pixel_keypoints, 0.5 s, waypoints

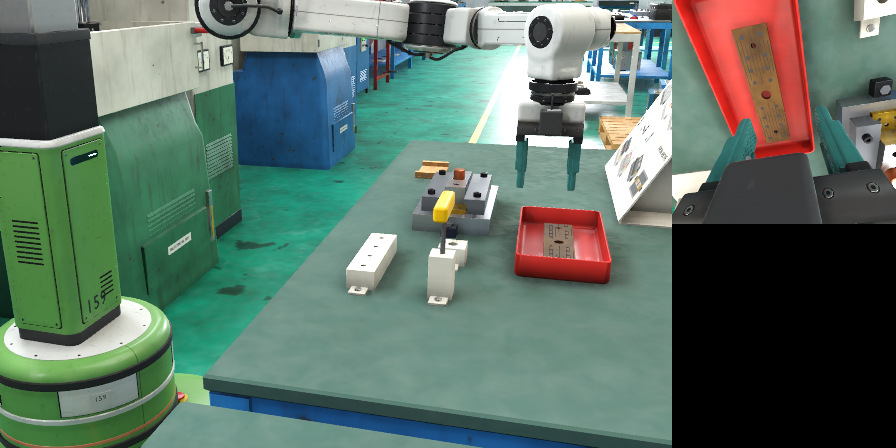R 325 -68 1124, 1 95 31, -96 -7 26, 64. Base. Camera 398, -1 -95 -31

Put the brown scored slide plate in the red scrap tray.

R706301498738421494662415501 B500500500
